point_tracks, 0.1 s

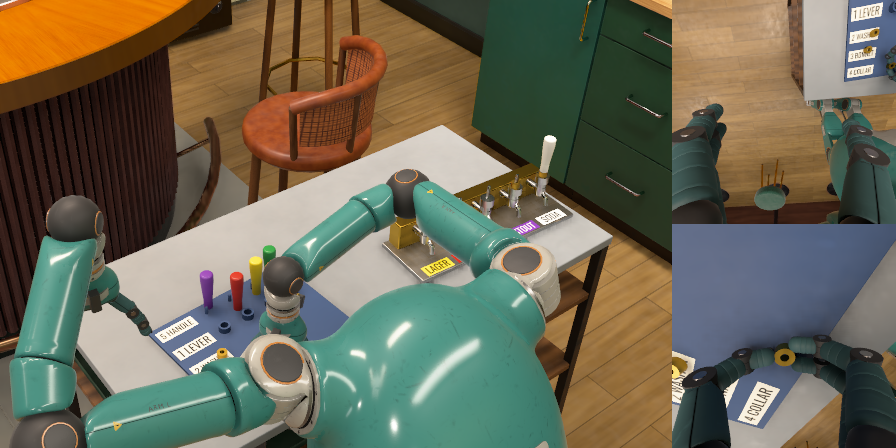R -102 275 1786, -4 78 62, 94 24 -23, 14, tips 0 -17 129, 12 13 130, -12 14 130. L -359 181 1409, -3 78 62, 87 -29 40, 126, tips 0 75 145, 12 -74 147, -12 -74 147. Base. Camera 1335, 4 -78 -62
0: (282.0, 322.4, 1.712)
1: (273.5, 364.9, 1.790)
2: (289.9, 369.8, 1.782)
3: (0.000, -0.017, 0.129)
4: (0.012, 0.013, 0.130)
5: (-0.012, 0.014, 0.130)
10: (85.6, 283.7, 1.334)
11: (142.8, 326.8, 1.438)
12: (48.5, 360.1, 1.379)
13: (0.000, 0.075, 0.145)
14: (0.012, -0.074, 0.147)
15: (-0.012, -0.074, 0.147)
base: (0.000, 0.000, 0.000)

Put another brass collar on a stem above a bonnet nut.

0: (282.0, 322.3, 1.712)
1: (274.5, 365.2, 1.790)
2: (288.8, 369.4, 1.783)
3: (0.000, -0.014, 0.128)
5: (-0.012, 0.012, 0.129)
